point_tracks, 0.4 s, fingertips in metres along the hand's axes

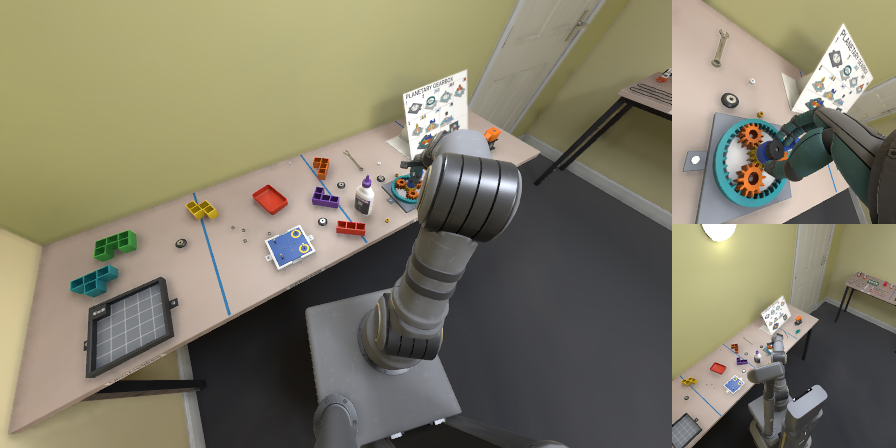R 255 -149 728, 1 58 81, 16 -80 58, 31, tips 12 17 104, 20 61 106, 5 62 106. Base. Camera 586, 0 -57 -82
0: (425.2, 145.1, 0.631)
1: (413.8, 182.6, 0.713)
2: (413.2, 171.8, 0.743)
3 thumb: (0.012, 0.017, 0.104)
4 index: (0.020, 0.061, 0.106)
5 middle: (0.005, 0.062, 0.106)
base: (0.000, 0.000, 0.000)

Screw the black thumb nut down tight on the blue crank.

0: (425.6, 144.1, 0.630)
1: (420.1, 179.9, 0.718)
2: (406.9, 171.8, 0.740)
4 index: (0.020, 0.061, 0.105)
